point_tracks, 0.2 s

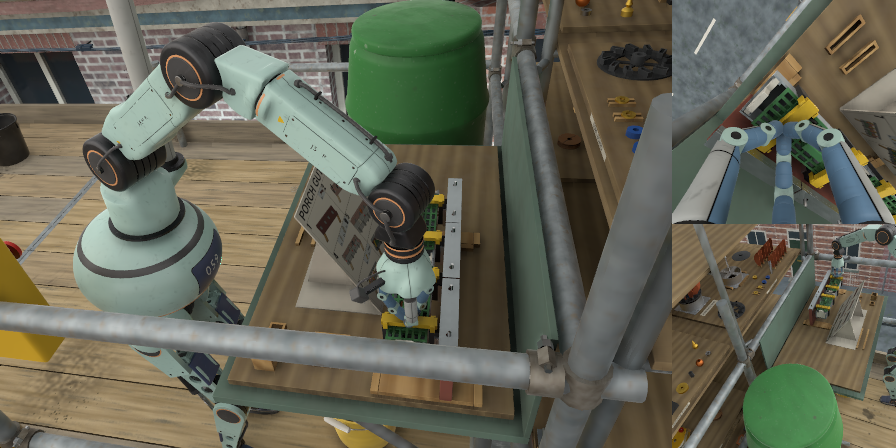R 122 154 864, 13 76 64, -7 -63 77, 1, tips 0 -10 146, 6 4 145, -8 4 145. Base. Camera 879, -11 -75 -65
0: (404.0, 263.8, 0.787)
1: (407.9, 318.9, 0.855)
2: (405.7, 309.3, 0.872)
3: (0.000, -0.010, 0.146)
4: (0.006, 0.004, 0.145)
5: (-0.008, 0.004, 0.145)
base: (0.000, 0.000, 0.000)

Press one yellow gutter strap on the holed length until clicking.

0: (406.2, 270.4, 0.793)
1: (408.3, 323.7, 0.864)
2: (406.2, 314.4, 0.879)
3: (0.000, -0.011, 0.147)
4: (0.002, 0.006, 0.145)
5: (-0.004, 0.004, 0.145)
